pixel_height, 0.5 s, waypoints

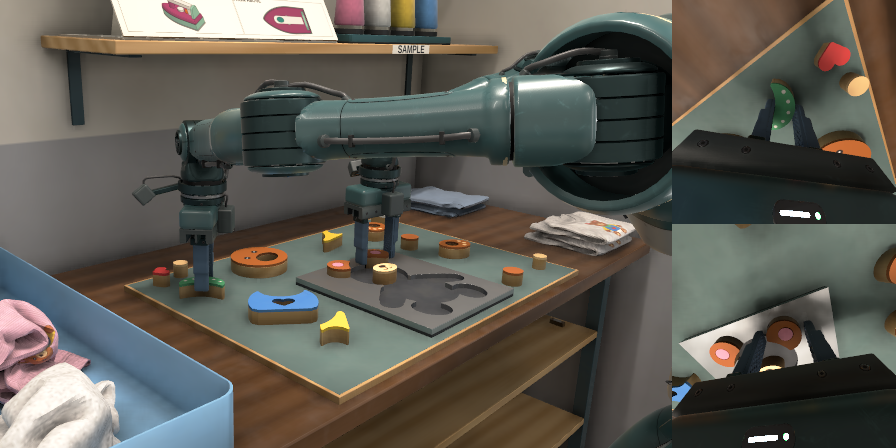R 79 363 1088, 0 100 0, 77 0 63, 54. L -188 366 951, -1 100 0, -1 0 100, 26. Base. Camera 401, 1 28 96, 100 -3 0

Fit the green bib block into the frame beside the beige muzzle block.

R375250041500500500496 L203275039500500498496 B500500500
